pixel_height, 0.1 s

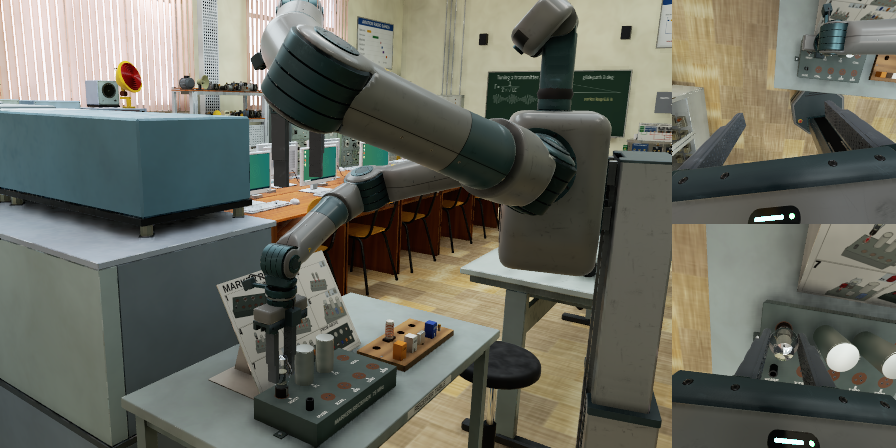R -111 599 1173, 0 100 0, 58 0 82, 42. L -61 130 993, 0 100 0, 37 0 93, 128. Base. Camera 709, 0 21 98, 100 -2 0

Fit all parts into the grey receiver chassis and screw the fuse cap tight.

R281371112500500500514 L299174579 B500500500
